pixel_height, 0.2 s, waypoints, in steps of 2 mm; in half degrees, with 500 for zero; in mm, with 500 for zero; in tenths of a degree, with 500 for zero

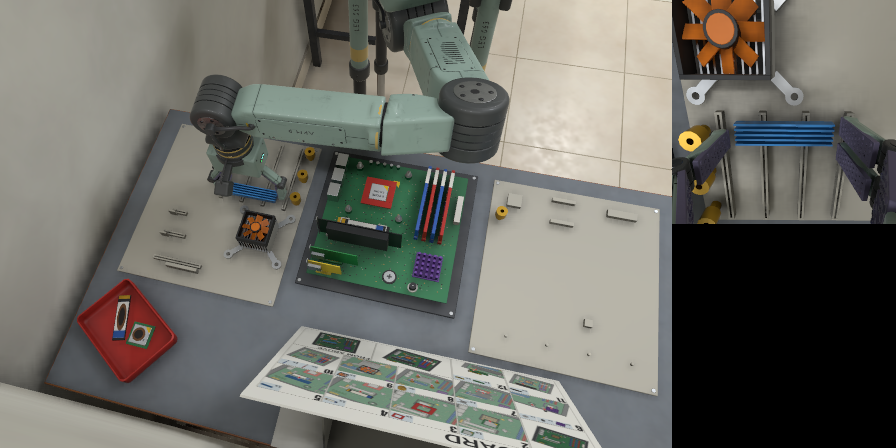R -215 874 491, 0 100 0, -97 0 24, 101. Base. Camera 1681, -6 90 43, 100 7 0

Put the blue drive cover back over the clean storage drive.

R252188402500501500500 B500500500
